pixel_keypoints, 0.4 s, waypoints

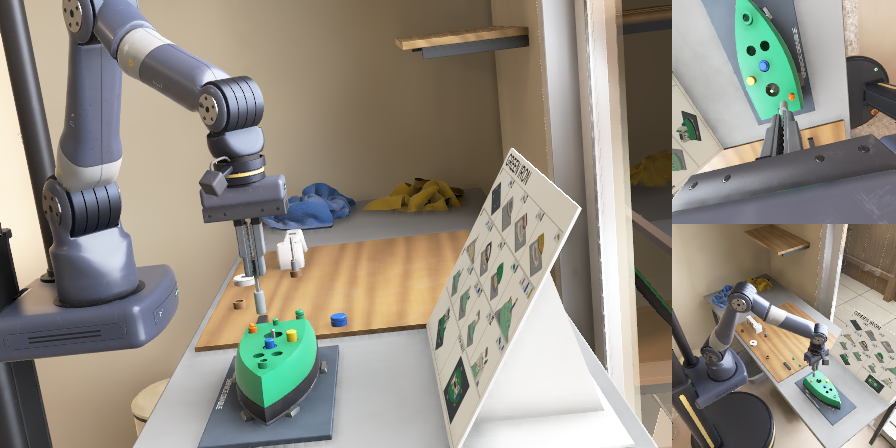R -112 59 1197, 12 97 23, -99 11 5, 4. Base. Camera 1269, -12 -97 -22

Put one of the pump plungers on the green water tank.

R416459430437593432422595431 B500500500
